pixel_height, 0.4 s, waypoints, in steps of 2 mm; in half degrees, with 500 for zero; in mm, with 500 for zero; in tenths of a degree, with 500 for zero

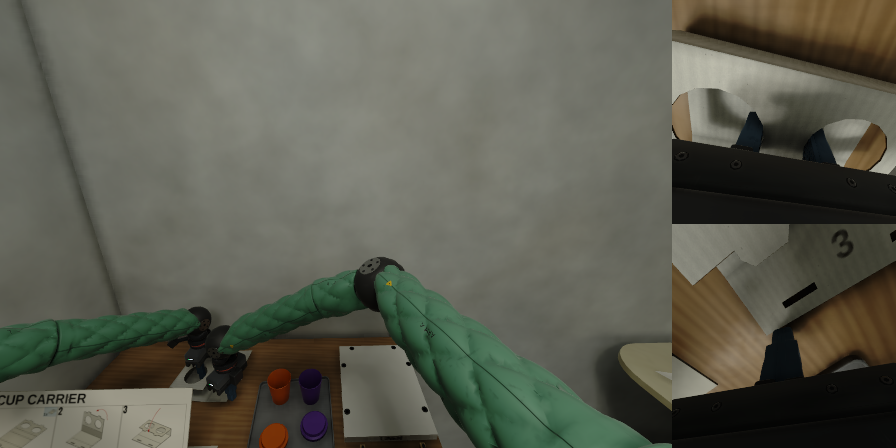R -320 763 579, 0 100 0, 41 0 91, 0. L -446 770 675, 0 100 0, 8 0 100, 34. Base. Camera 1564, 0 32 95, 100 -1 0

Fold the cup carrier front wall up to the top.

R229391407504500508501 L206370395500499500486 B500500500
